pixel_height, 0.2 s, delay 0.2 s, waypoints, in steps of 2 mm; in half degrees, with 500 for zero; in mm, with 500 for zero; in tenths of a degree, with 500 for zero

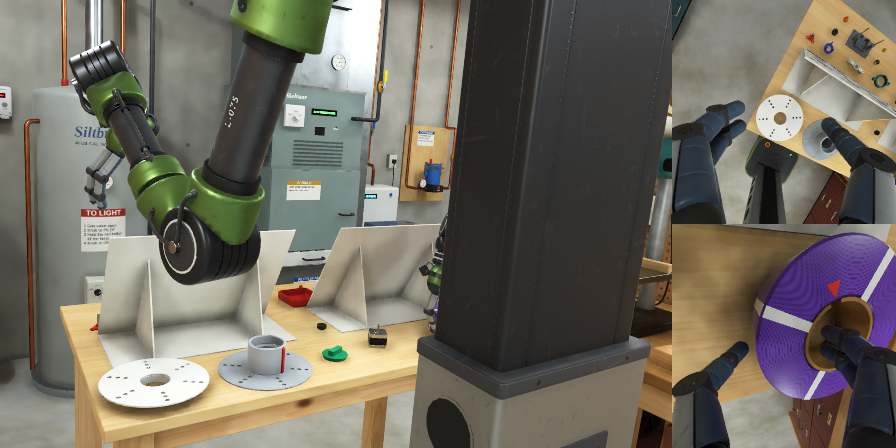R 325 469 1379, 25 95 18, 77 -31 55, 80, tips 0 -49 146, 12 48 147, -12 48 146. L -371 149 993, -22 94 25, 57 -9 82, 84, tips 0 51 146, 12 -50 147, -12 -50 147. Base. Camera 1379, 1 17 98, 100 -7 0

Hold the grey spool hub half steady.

R447317454500500500487t500507500i500493500m500493500 L123193615500501500501t500501500i500500500m500500500 B500500500
